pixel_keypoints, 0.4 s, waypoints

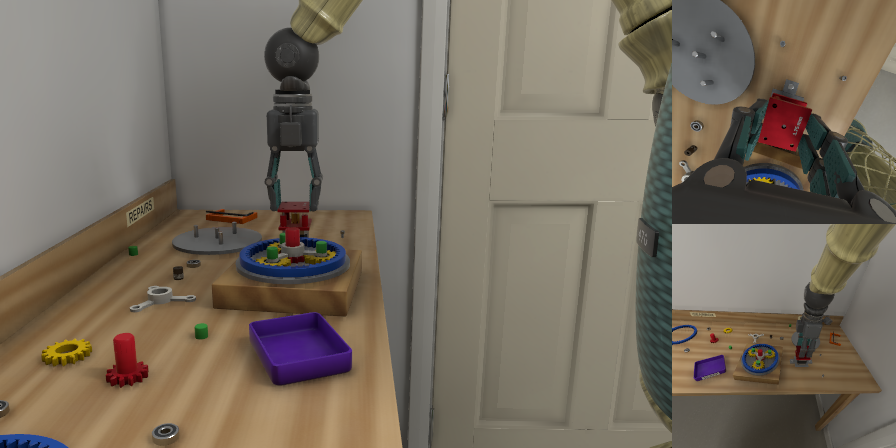R -70 -43 972, 0 97 25, 100 0 -3, 51. Camera 295, 0 -97 -25

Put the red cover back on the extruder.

R457353500440459500476459500
